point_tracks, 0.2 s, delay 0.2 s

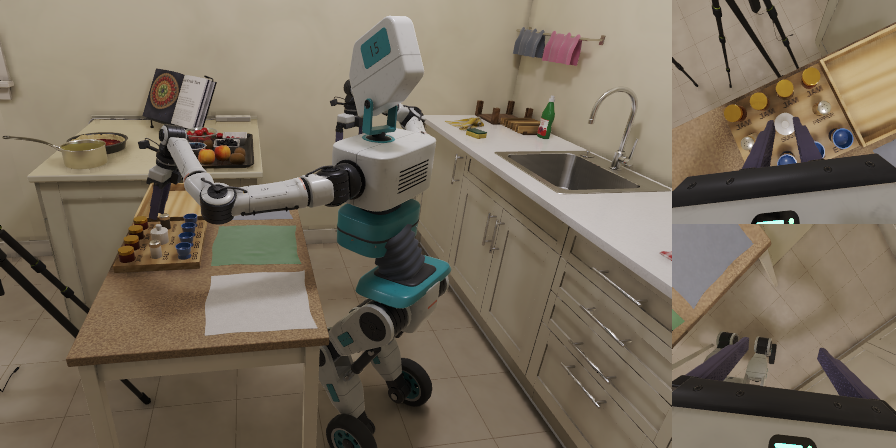R 55 -273 1838, -4 90 44, 63 -31 71, 128. L -554 -37 1434, -35 83 44, 12 -43 90, 34. Base. Camera 744, 4 -90 -44
0: (350.6, 124.0, 1.785)
1: (337.1, 158.1, 1.785)
2: (360.0, 150.3, 1.890)
10: (163.1, 177.4, 1.382)
11: (159.9, 207.7, 1.459)
12: (151.8, 214.7, 1.410)
base: (0.000, 0.000, 0.000)

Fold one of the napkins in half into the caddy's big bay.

0: (350.4, 124.0, 1.783)
1: (336.6, 157.9, 1.784)
2: (360.0, 150.3, 1.887)
10: (163.7, 177.1, 1.382)
11: (160.7, 207.3, 1.459)
12: (152.3, 214.2, 1.411)
